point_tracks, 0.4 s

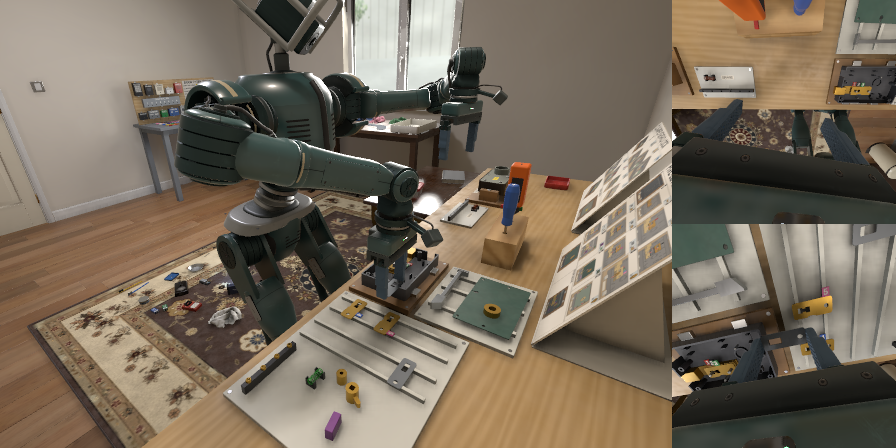R 109 117 675, 3 91 42, -61 35 -71, 59. L 314 -189 885, 3 90 42, -77 29 -57, 110. Base. Camera 454, -3 -91 -42
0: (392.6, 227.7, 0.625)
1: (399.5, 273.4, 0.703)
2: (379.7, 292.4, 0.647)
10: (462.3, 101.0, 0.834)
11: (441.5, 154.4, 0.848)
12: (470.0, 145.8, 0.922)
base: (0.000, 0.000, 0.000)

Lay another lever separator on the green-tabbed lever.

0: (397.9, 208.1, 0.709)
1: (402.5, 251.6, 0.785)
2: (387.5, 264.8, 0.735)
10: (462.3, 101.1, 0.834)
11: (441.4, 154.5, 0.848)
12: (470.0, 145.9, 0.922)
